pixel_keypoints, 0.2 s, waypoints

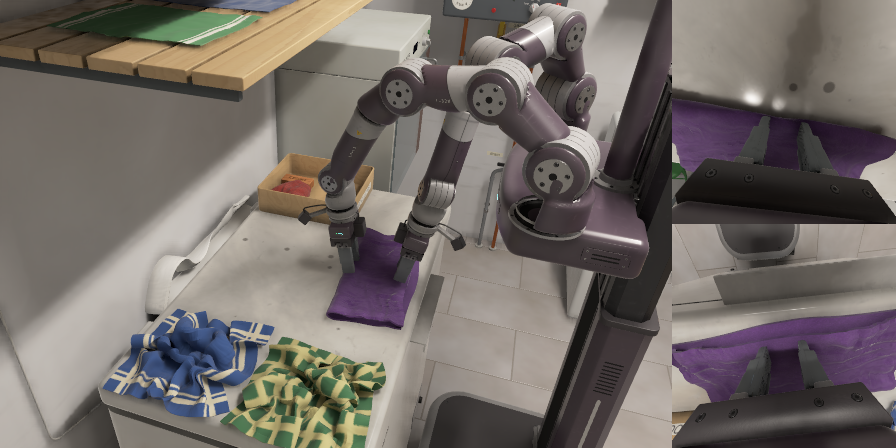R 154 107 1284, -25 78 57, -24 53 -82, 40. L 35 88 1305, 15 85 50, 24 -52 82, 40. Base. Camera 812, 2 -84 -54

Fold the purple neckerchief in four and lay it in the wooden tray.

R582508502 L506491501 B500500500
